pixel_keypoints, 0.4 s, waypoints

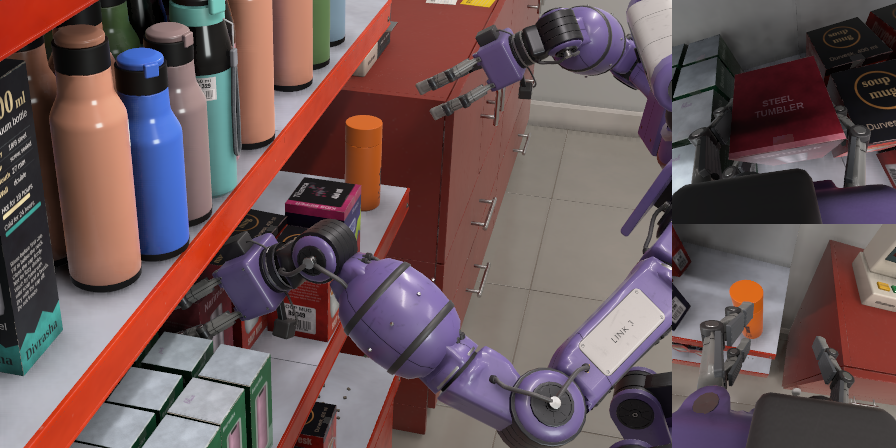R 189 -250 1985, -82 35 46, 28 -46 84, 90. L -212 113 1496, -80 32 51, 34 -46 82, 99. Camera 957, 1 -87 -48

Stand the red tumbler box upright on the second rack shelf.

R657258500 L514551464466577468434641468
